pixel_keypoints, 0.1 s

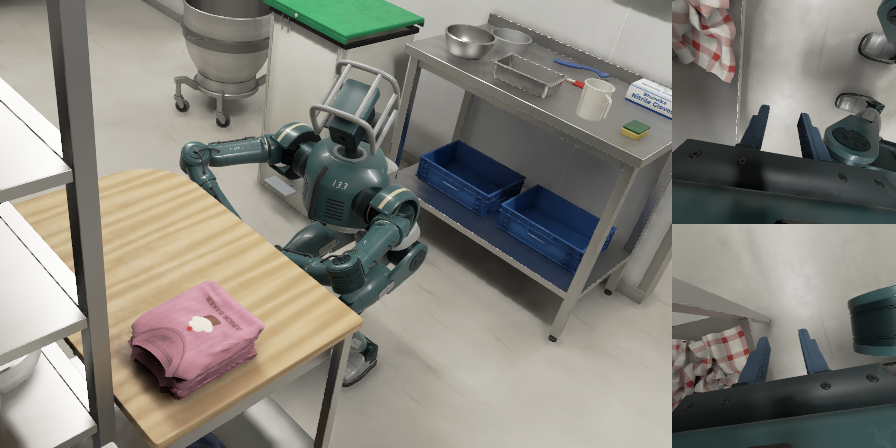R -353 157 2158, -41 53 74, 72 -32 62, 38. L -209 258 2055, -15 78 60, 73 -32 60, 38. Base. Camera 1892, 14 -80 -58

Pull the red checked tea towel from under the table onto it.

R394559497375587499387579497 L428596497431633497415644498
